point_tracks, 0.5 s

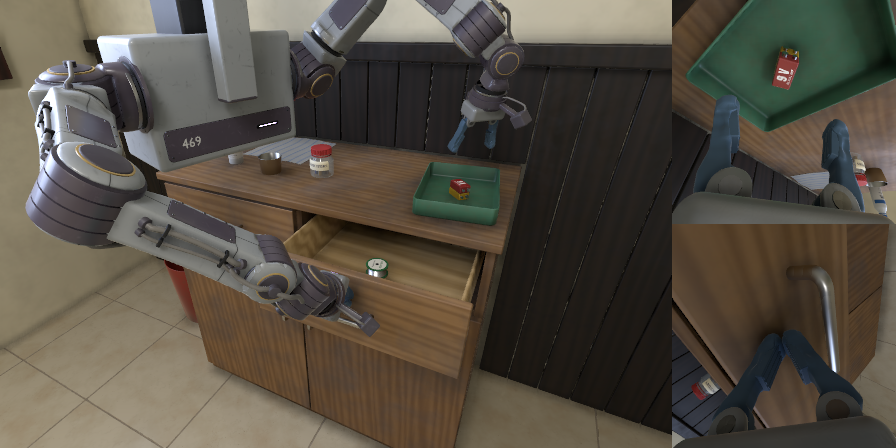R 16 134 683, 36 23 90, -28 95 -13, 0. L 287 -169 800, -5 73 68, -96 15 -22, 72. Base. Camera 548, -2 -87 -48
0: (317.3, 292.8, 0.574)
1: (345.4, 291.8, 0.684)
2: (342.4, 302.6, 0.681)
10: (489.6, 87.6, 0.718)
11: (451.5, 145.0, 0.790)
12: (490.0, 140.7, 0.810)
base: (0.000, 0.000, 0.000)

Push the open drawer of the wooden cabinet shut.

0: (350.8, 252.9, 0.668)
1: (370.9, 257.4, 0.778)
2: (368.3, 266.8, 0.776)
10: (489.7, 87.3, 0.718)
11: (451.6, 144.8, 0.790)
12: (490.1, 140.5, 0.811)
